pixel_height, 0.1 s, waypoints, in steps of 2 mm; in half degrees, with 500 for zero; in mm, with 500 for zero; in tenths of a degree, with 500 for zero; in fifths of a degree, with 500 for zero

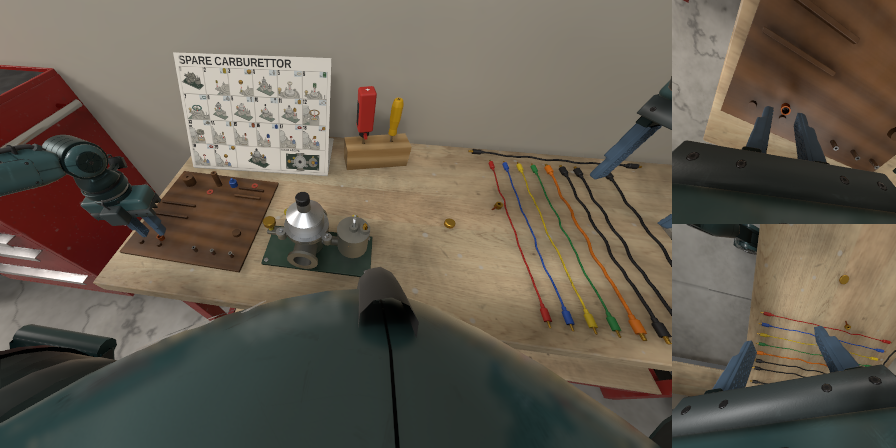R 364 216 213, 0 100 -1, -32 1 95, 75. L -427 470 338, 1 100 1, 99 -1 11, 28. Base. Head 8 53. Camera 1318, 0 80 60, 100 0 0

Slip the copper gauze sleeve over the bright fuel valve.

R636191550500500499500 L151230423500497500500 B500500500 E499500
